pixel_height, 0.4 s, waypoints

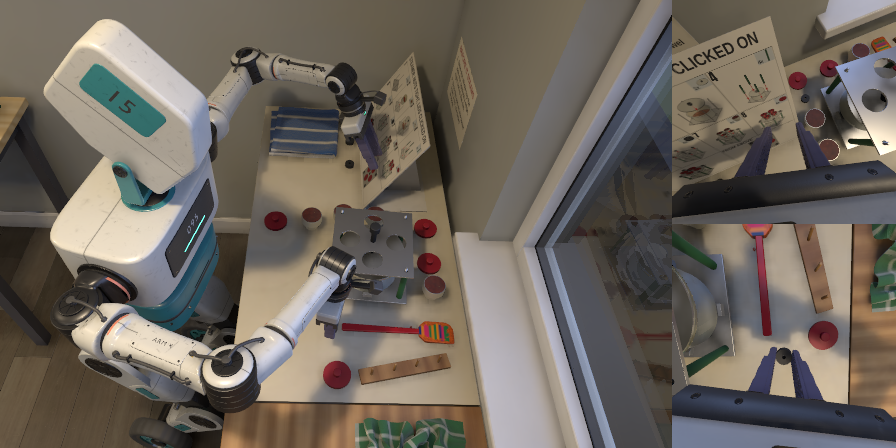R 42 1102 566, 0 100 0, -24 0 -97, 27. L 155 999 1027, 41 91 -11, -26 0 -97, 44. Base. Camera 1172, 4 78 62, 100 -5 0

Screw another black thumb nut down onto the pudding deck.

R335283154500485501474 L363145126505499519500 B500500500
